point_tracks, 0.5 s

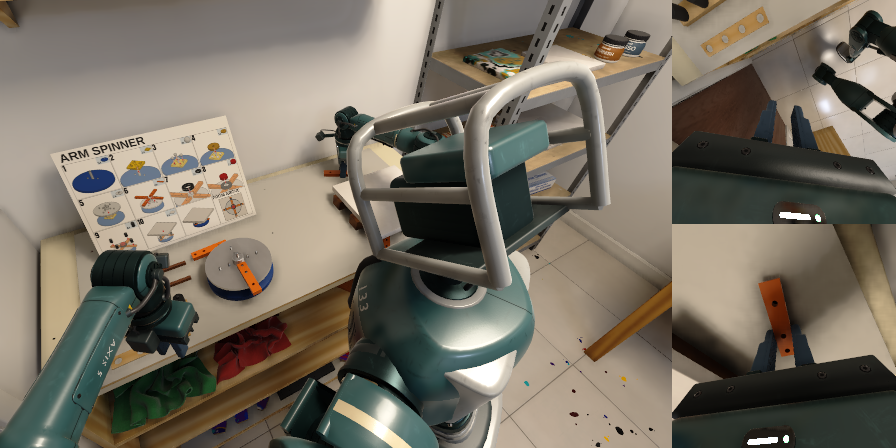R 24 -186 1241, -5 70 71, -7 -71 70, 22. L -279 211 593, -5 70 71, 99 12 -5, 22. Base. Camera 771, 5 -70 -71
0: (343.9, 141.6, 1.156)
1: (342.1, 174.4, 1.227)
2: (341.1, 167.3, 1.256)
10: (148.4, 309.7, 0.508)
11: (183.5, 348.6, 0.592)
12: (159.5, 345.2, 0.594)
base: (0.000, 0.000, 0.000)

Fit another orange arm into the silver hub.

0: (344.2, 137.1, 1.144)
1: (342.3, 169.8, 1.218)
2: (341.5, 164.2, 1.241)
10: (148.3, 309.7, 0.508)
11: (183.4, 348.6, 0.592)
12: (159.4, 345.2, 0.594)
